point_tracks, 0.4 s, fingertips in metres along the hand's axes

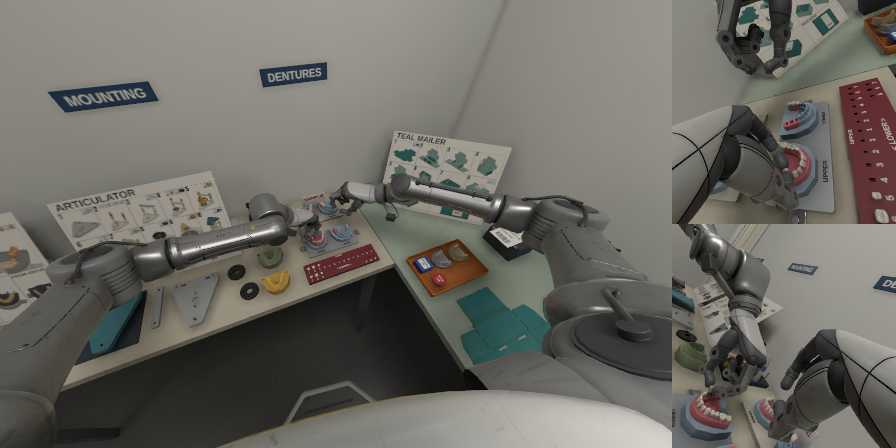R 6 -52 772, -54 44 72, -80 -53 -27, 6, tips 17 35 123, 19 66 124, 7 47 80, -10 44 71. L -86 51 801, 12 71 69, -64 59 -50, 0, tips 18 -40 122, 19 -61 123, 7 -47 76, -11 -44 67. Base. Head -12 48. Camera 1526, 0 -66 -75
0: (358.0, 188.8, 0.686)
1: (339.6, 210.1, 0.775)
2: (333.7, 206.0, 0.768)
3 thumb: (0.017, 0.035, 0.123)
4 index: (0.019, 0.066, 0.124)
5 middle: (0.007, 0.047, 0.080)
6 ring: (-0.010, 0.044, 0.071)
10: (303.7, 212.1, 0.717)
11: (309.0, 238.9, 0.796)
12: (312.8, 235.4, 0.806)
13 thumb: (0.018, -0.040, 0.122)
14 index: (0.019, -0.061, 0.123)
15 middle: (0.007, -0.047, 0.076)
16 ring: (-0.011, -0.044, 0.067)
base: (0.000, 0.000, 0.000)
head: (-0.216, 0.843)

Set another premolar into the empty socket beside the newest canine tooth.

0: (357.9, 188.8, 0.686)
1: (339.5, 210.0, 0.775)
2: (333.7, 206.1, 0.769)
3 thumb: (0.017, 0.034, 0.123)
6 ring: (-0.010, 0.044, 0.072)
10: (303.8, 213.9, 0.724)
11: (309.0, 240.2, 0.802)
12: (312.9, 236.8, 0.812)
13 thumb: (0.018, -0.042, 0.121)
14 index: (0.018, -0.060, 0.123)
15 middle: (0.007, -0.047, 0.077)
